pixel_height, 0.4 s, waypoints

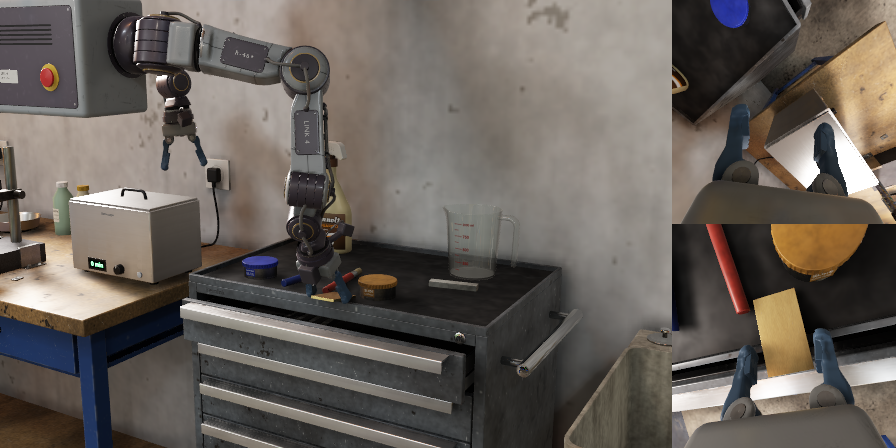R -17 470 1507, 23 89 40, 86 1 -51, 62. L -344 264 1827, 10 99 -9, -99 9 -10, 72. Base. Camera 603, 0 22 98, 100 0 0

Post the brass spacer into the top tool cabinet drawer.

R325295129529501482500 L183162339 B500500500
